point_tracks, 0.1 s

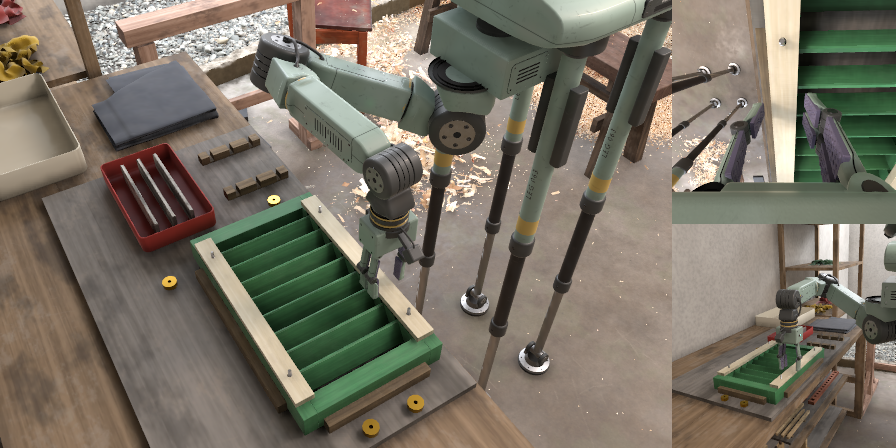R 86 94 1153, 0 71 71, -86 36 -36, 50. Base. Camera 981, 0 -71 -71
0: (387.0, 228.4, 1.068)
1: (399.8, 268.3, 1.165)
2: (366.7, 283.7, 1.140)
base: (0.000, 0.000, 0.000)

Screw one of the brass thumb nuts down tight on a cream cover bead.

0: (379.1, 213.4, 1.068)
1: (390.2, 256.2, 1.162)
2: (361.8, 267.8, 1.143)
